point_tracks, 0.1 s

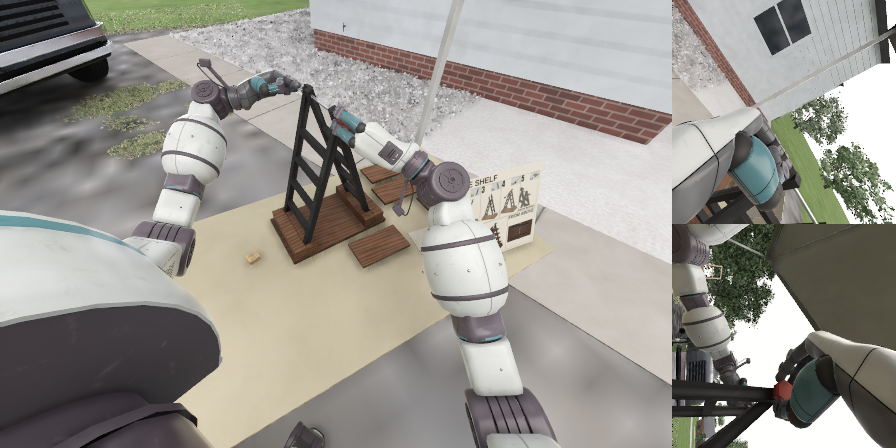R 25 -228 565, -47 -66 59, -67 -17 -72, 27, tips 21 33 152, 34 79 154, 9 82 154. L -116 -382 684, 88 30 -37, -47 66 -59, 0, tips 30 -55 100, 26 -60 154, 8 -54 93. Base. Head 34 50. Camera 1473, 0 -64 -77
0: (375.4, 148.9, 0.494)
1: (352.2, 128.6, 0.582)
2: (339.1, 119.1, 0.548)
3: (0.021, 0.033, 0.152)
4: (0.034, 0.079, 0.154)
5: (0.009, 0.082, 0.154)
10: (260.6, 82.2, 0.729)
11: (291.4, 86.9, 0.678)
12: (295.5, 84.6, 0.689)
13: (0.030, -0.055, 0.100)
14: (0.026, -0.060, 0.154)
15: (0.008, -0.054, 0.093)
base: (0.000, 0.000, 0.000)
head: (0.585, 0.874)

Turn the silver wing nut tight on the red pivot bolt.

0: (375.9, 148.2, 0.492)
1: (350.8, 126.5, 0.575)
2: (341.9, 120.0, 0.552)
3: (0.019, 0.050, 0.147)
4: (0.033, 0.073, 0.153)
5: (0.008, 0.074, 0.151)
10: (260.5, 84.6, 0.733)
11: (291.2, 89.6, 0.682)
12: (295.3, 87.2, 0.694)
13: (0.030, -0.054, 0.100)
14: (0.026, -0.060, 0.153)
15: (0.009, -0.054, 0.093)
